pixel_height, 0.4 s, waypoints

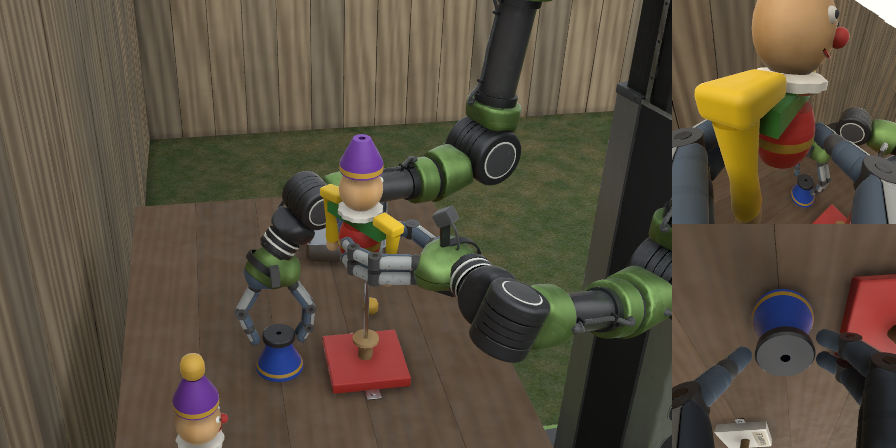R -94 920 1160, 6 98 -21, 98 -2 18, 60, tips 0 -39 146, 12 38 146, -12 38 147. L 38 620 975, -88 0 48, 48 0 88, 48, tips 0 33 145, 12 -32 146, -12 -32 146. Base. Camera 991, 0 52 85, 100 0 0

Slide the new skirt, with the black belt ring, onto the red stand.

R277339056484499499491t500508500i500492500m500492500 L363239372500500500485t500485496i500513498m500513498 B500500500
